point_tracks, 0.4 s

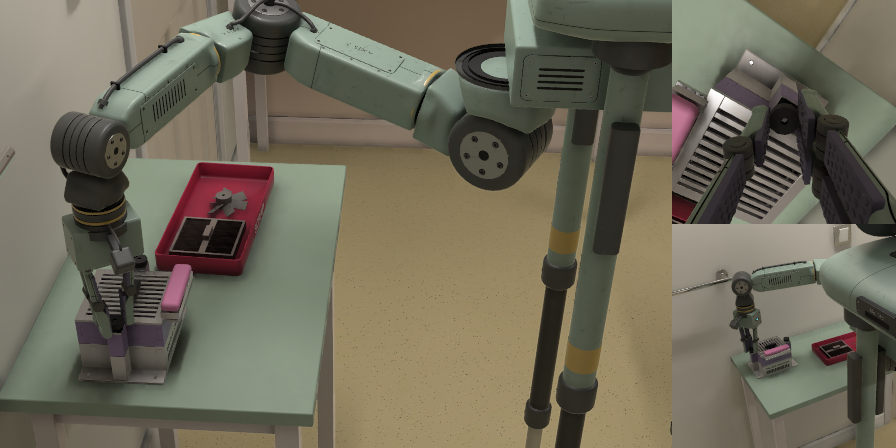R -283 115 1390, 0 84 54, -88 26 -40, 20. Base. Camera 1690, 0 -84 -54
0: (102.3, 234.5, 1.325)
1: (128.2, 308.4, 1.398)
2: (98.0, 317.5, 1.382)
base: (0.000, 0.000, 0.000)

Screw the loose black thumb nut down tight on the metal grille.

0: (102.3, 234.5, 1.325)
1: (132.7, 307.0, 1.400)
2: (93.3, 319.0, 1.379)
